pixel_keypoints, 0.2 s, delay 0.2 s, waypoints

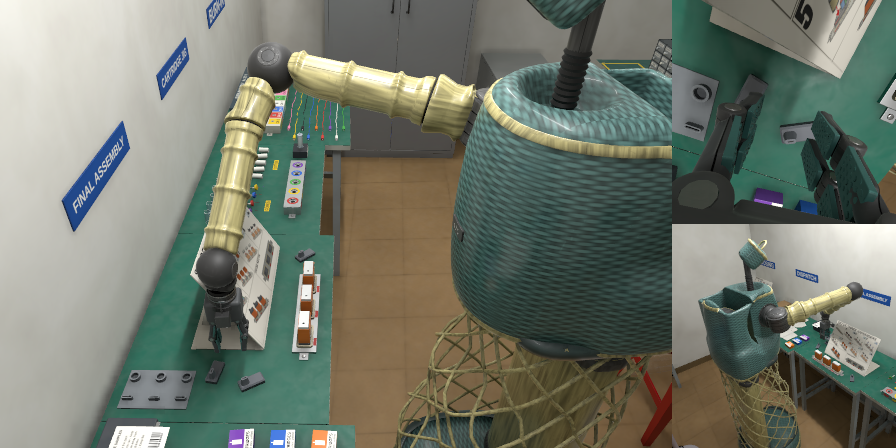R -253 278 1278, 1 80 60, 100 -6 6, 50. Base. Camera 1104, 0 -80 -60

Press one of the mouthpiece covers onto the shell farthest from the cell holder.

R370642513363691516391694509 B500500500
